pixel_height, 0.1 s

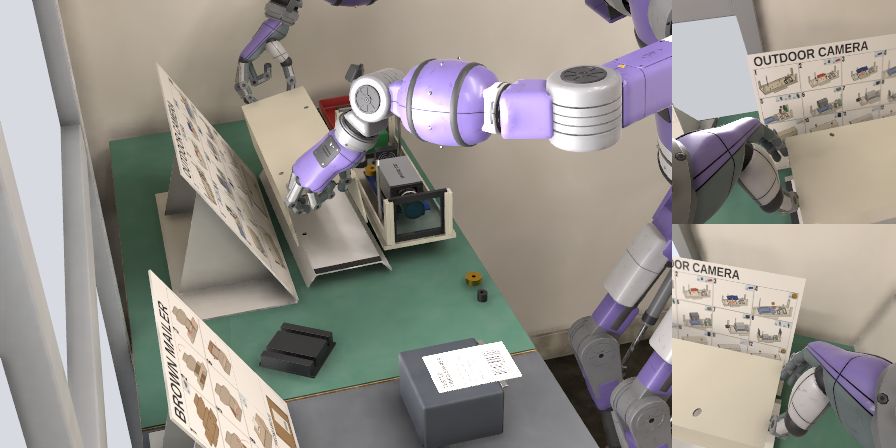R -170 835 1791, 24 90 -37, -97 21 -13, 52, tips 15 13 124, 24 80 125, 7 81 125, -10 41 66. L -73 836 1423, 2 90 44, 90 -21 37, 52, tips 14 -13 124, 24 -80 125, 6 -81 125, -10 -40 67. Base. Camera 959, -3 53 85, 100 6 0

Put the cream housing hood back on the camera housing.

R274070173497501506501t507499500i501499500r500500499 L323163172499501507501t509501501i501501501m500500500r500500500 B500500500
